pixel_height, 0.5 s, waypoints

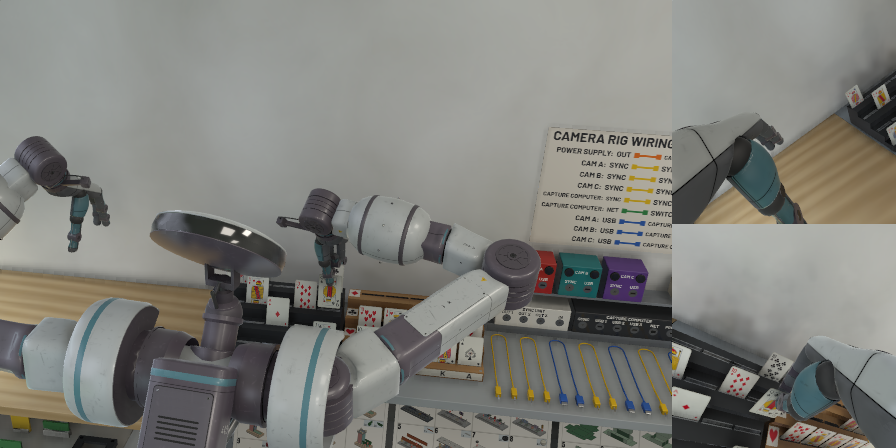R 23 940 1631, 5 100 -7, 35 5 94, 0, tips 21 49 153, 25 66 155, 9 54 87. L -563 812 1586, 0 100 0, -20 0 -98, 119, tips 21 14 152, 30 -130 154, 6 -130 154. Camera 1117, 2 44 90, 100 -4 0

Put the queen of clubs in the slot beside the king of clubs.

R369263207493501501500t500504499i500496499m500500500 L088231305
